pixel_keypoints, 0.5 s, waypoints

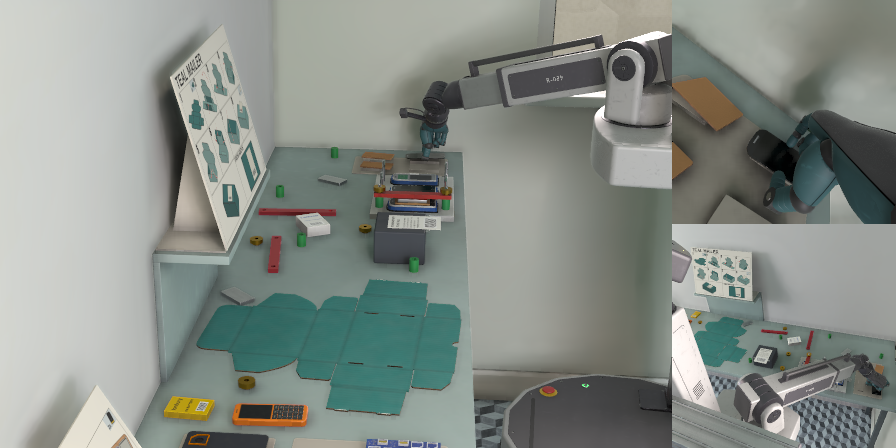R 244 -182 2994, -7 93 37, 8 -37 93, 18, tips 17 21 105, 17 75 105, 7 32 71, -8 28 65, -17 31 57. Base. Camera 941, 0 -93 -37

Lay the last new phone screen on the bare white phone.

R591304476586370479586367474t500507498i501492498m500500499r500500497l501500500 B500500500
